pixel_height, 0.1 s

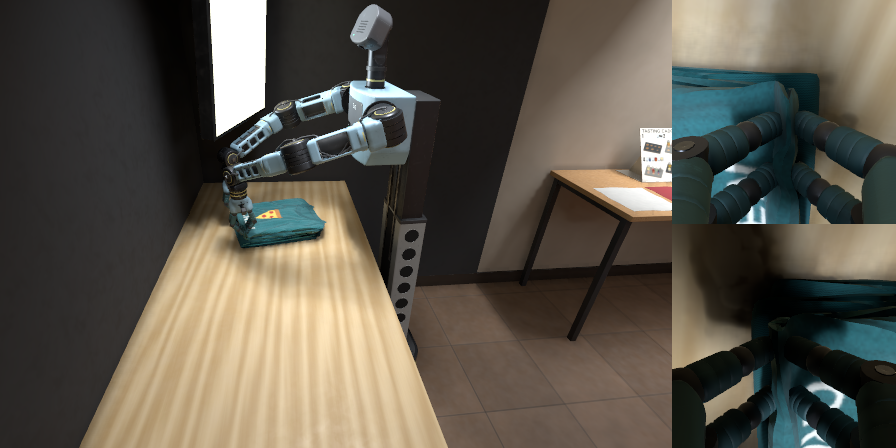R -390 704 1392, 5 100 2, 93 -5 37, 2, tips 18 -11 129, 19 7 128, -19 9 129, -19 -10 129. L -321 704 1218, 5 100 2, -93 5 -37, 2, tips 19 11 129, 19 -7 128, -19 -9 128, -19 10 129. Base. Camera 778, 2 48 88, 100 -4 0

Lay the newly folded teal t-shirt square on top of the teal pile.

R234208071500500500498t500514493i500481489m500479488r500523487 L241229071500500500498t500486493i500520489m500521488r500479488 B500500500
